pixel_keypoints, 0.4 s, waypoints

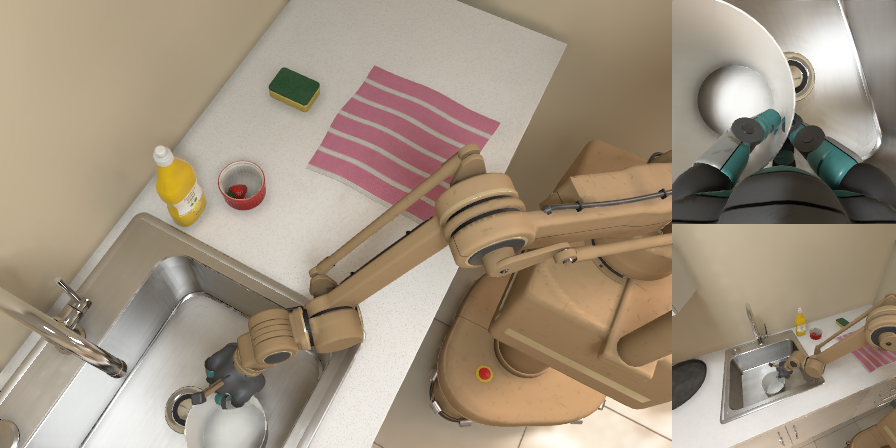R -212 304 1080, -51 56 65, -24 -82 52, 3, tips 0 -15 121, 8 5 119, -10 6 120. Camera 1941, 0 -42 -91

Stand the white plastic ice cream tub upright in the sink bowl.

R412704501386758498383729504t500491499i510506502m493504502
